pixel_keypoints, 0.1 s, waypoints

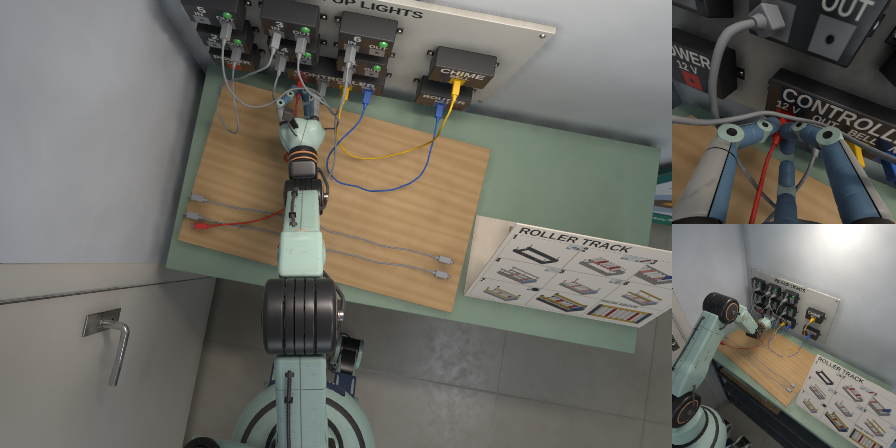R -75 -285 1059, -5 -93 37, 96 6 27, 4, tips 0 -14 146, 2 1 141, -9 10 146. Base. Camera 2015, 2 -8 -100

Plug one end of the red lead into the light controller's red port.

R463374505460300503468302501t500513494i495497497m514487491 B500499500
